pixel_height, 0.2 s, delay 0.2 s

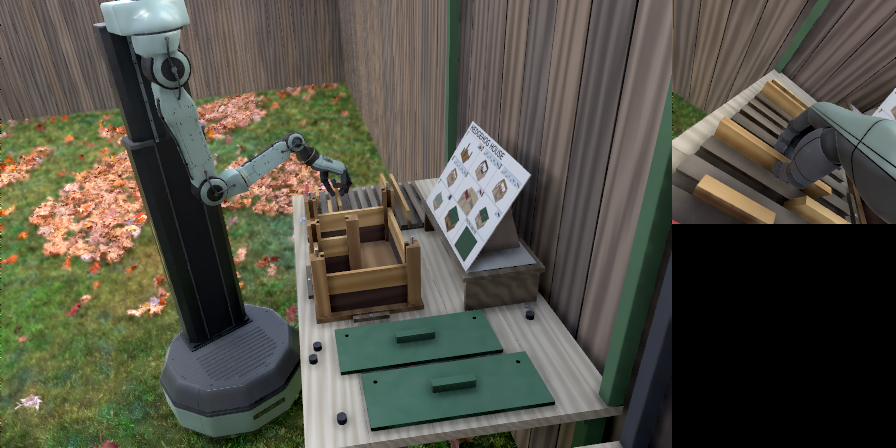R -74 846 1757, 7 100 0, 99 -7 9, 14, tips 19 40 148, 31 73 150, 8 73 150, -13 48 80. Base. Camera 897, -5 49 87, 100 9 0

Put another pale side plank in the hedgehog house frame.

R336191048500500500499t500501500i500499500m500498500r500500500 B500500500
